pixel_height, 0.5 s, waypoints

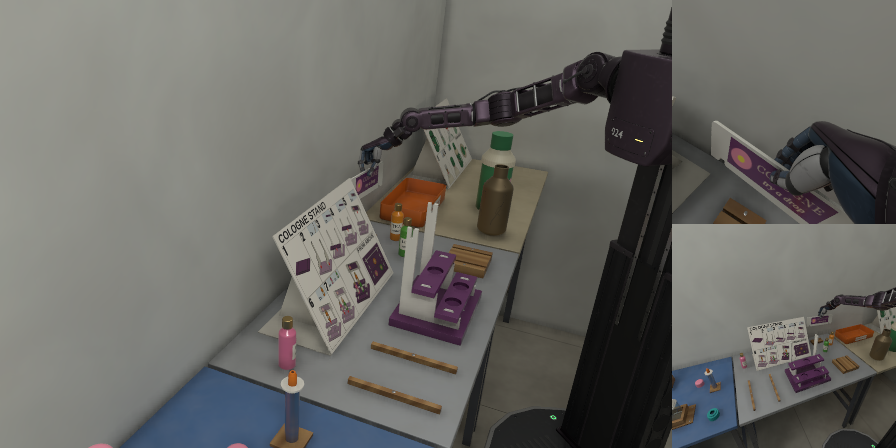R 117 582 1640, -16 94 -31, -91 -2 41, 0, tips 13 32 105, 19 45 105, 6 44 105, -8 34 48, -18 34 44. Base. Camera 816, 2 42 91, 100 -4 0

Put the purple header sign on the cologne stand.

R367158277t501510497i500496498m499495498r500500500l500500500 B500500500
